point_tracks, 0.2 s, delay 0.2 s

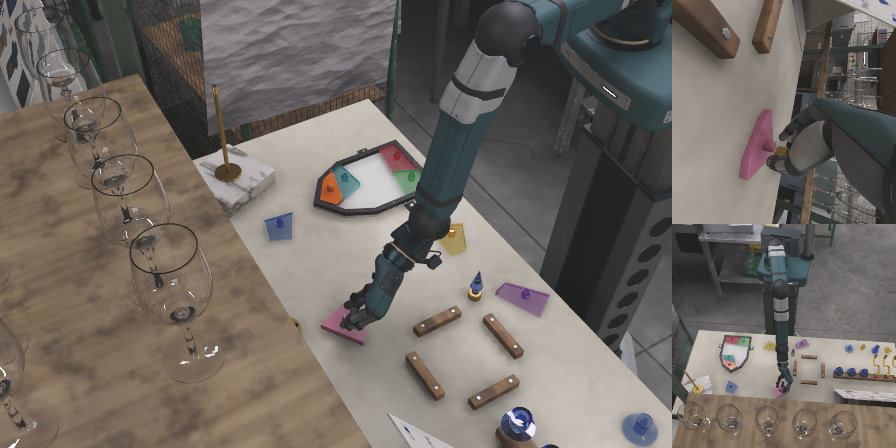R 23 170 1366, -67 42 62, -17 72 -67, 17, tips 15 25 124, 15 69 125, 6 43 74. Camera 1151, -1 -69 -73
0: (392.6, 290.1, 1.292)
1: (348.7, 305.4, 1.379)
2: (345.6, 320.9, 1.354)
3: (0.015, 0.025, 0.124)
4: (0.015, 0.069, 0.125)
5: (0.006, 0.043, 0.074)

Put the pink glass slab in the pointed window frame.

0: (395.3, 294.4, 1.305)
1: (348.6, 310.3, 1.385)
2: (346.6, 322.8, 1.365)
3: (0.015, 0.030, 0.124)
4: (0.015, 0.064, 0.125)
5: (0.006, 0.044, 0.074)
